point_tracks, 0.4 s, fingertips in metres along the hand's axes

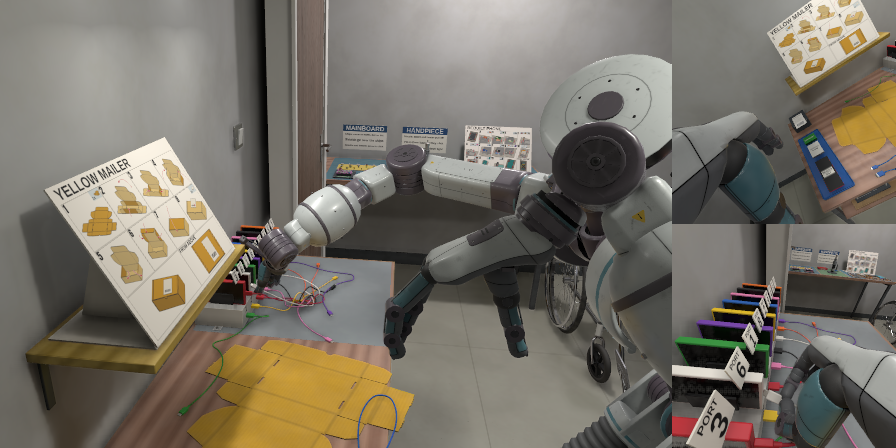R -226 203 1584, -42 81 40, 34 -27 90, 0, tips 24 48 134, 28 65 136, 9 54 88. L 146 140 626, -2 94 35, 100 4 -6, 119, tips 21 14 152, 30 -130 154, 6 -130 154. Base. Camera 825, 2 -94 -35
0: (275.6, 258.9, 1.536)
1: (259.1, 291.1, 1.575)
2: (262.2, 288.6, 1.593)
3 thumb: (0.024, 0.048, 0.134)
4 index: (0.028, 0.065, 0.136)
5 middle: (0.009, 0.054, 0.088)
10: (467.3, 247.5, 0.585)
11: (515.5, 343.1, 0.622)
12: (398.4, 336.2, 0.631)
13 thumb: (0.021, 0.014, 0.152)
14 index: (0.030, -0.130, 0.154)
15 middle: (0.006, -0.130, 0.154)
base: (0.000, 0.000, 0.000)

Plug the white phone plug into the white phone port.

0: (269.7, 254.9, 1.533)
1: (258.6, 289.5, 1.573)
2: (261.6, 286.8, 1.591)
3 thumb: (0.025, 0.052, 0.131)
4 index: (0.029, 0.059, 0.133)
10: (466.8, 247.8, 0.585)
11: (515.1, 343.3, 0.622)
12: (398.1, 336.5, 0.631)
